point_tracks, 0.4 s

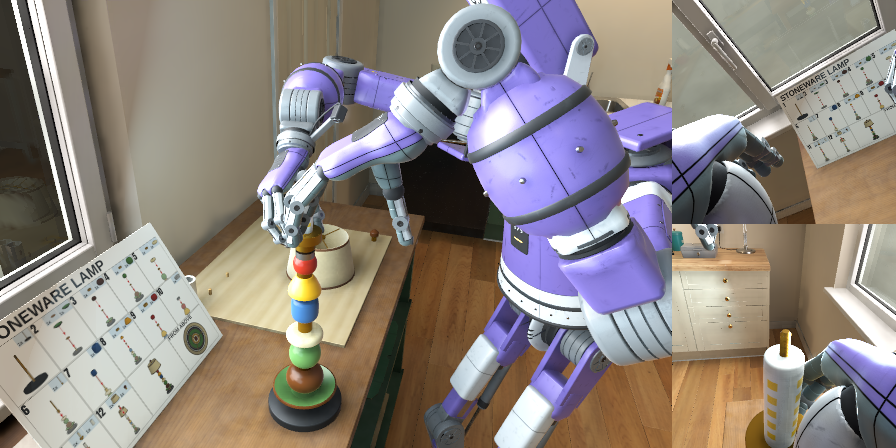R -51 13 778, 35 93 9, -67 31 -68, 48, tips 15 15 124, 24 77 125, 7 78 125, -10 41 58. L 17 8 532, -3 90 44, 100 7 -7, 96, tips 15 12 123, 21 -106 124, 4 -106 125, -13 -107 122. Base. Camera 722, 3 -90 -44
0: (276.2, 160.2, 0.767)
1: (317.6, 224.5, 0.800)
2: (287.5, 238.1, 0.755)
3: (0.015, 0.015, 0.124)
4: (0.024, 0.077, 0.125)
5: (0.007, 0.078, 0.125)
6: (-0.010, 0.041, 0.058)
10: (356.3, 122.3, 0.480)
11: (403.8, 234.4, 0.529)
12: (298.1, 227.0, 0.536)
13: (0.015, 0.012, 0.123)
14: (0.021, -0.106, 0.124)
15: (0.004, -0.106, 0.125)
16: (-0.013, -0.107, 0.122)
base: (0.000, 0.000, 0.000)

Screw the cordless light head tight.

0: (295.3, 157.7, 0.784)
1: (319.7, 229.9, 0.785)
2: (287.7, 233.3, 0.771)
3: (0.016, 0.030, 0.122)
4: (0.023, 0.071, 0.124)
5: (0.007, 0.070, 0.124)
6: (-0.010, 0.042, 0.057)
10: (355.8, 122.8, 0.480)
11: (403.4, 234.8, 0.529)
12: (297.8, 227.5, 0.536)
